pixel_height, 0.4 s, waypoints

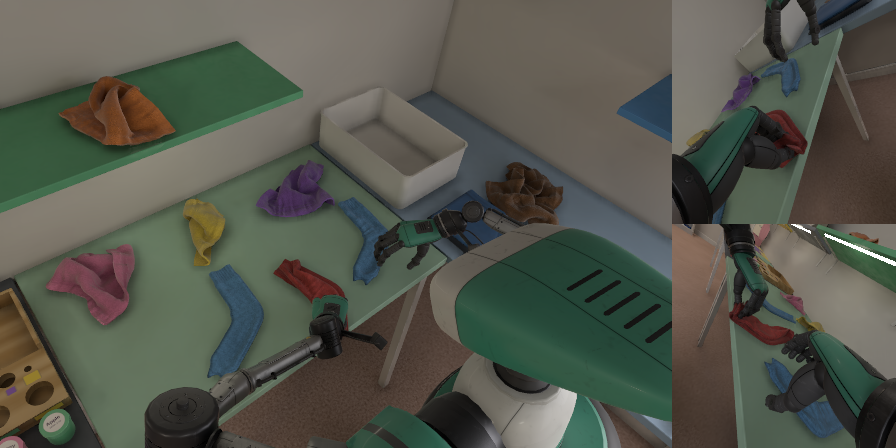R 231 940 776, -31 95 -6, -94 -32 -14, 71, tips 15 4 124, 21 89 125, 4 89 125, -13 90 122, -27 91 108. L 87 994 623, 2 98 18, -12 18 -98, 0, tips 16 -39 125, 22 -54 126, 4 -50 127, -13 -47 122, -27 -49 109. Base. Camera 1015, 6 72 69, 100 -9 0

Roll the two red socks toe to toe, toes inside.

R395262074500500500499t500500500i500500500m500500500r500500500l500500500 L334322022502500500503t499500499i499499499m500495499r500491500l500492500 B500500500
